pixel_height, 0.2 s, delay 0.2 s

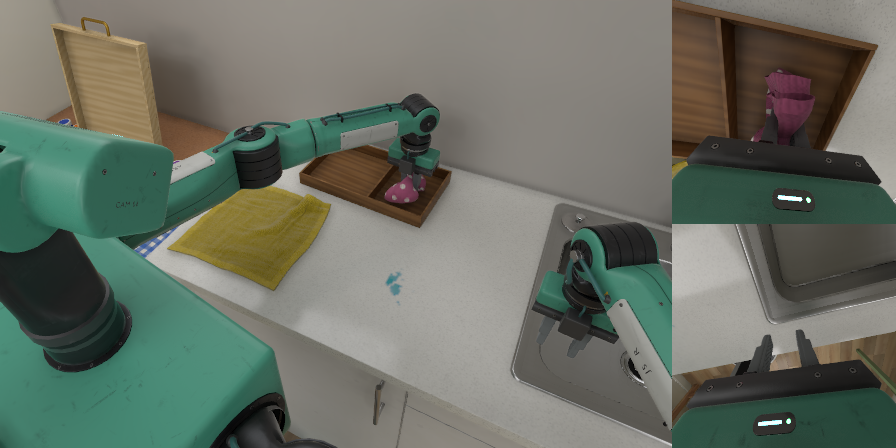R 327 635 368, 0 100 0, 85 0 -52, 35. L 162 735 855, -1 100 -1, 86 0 -52, 15. Base. Camera 757, -2 71 71, 100 3 0

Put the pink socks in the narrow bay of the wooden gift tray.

R557341122 L409189018499500500530 B500500500
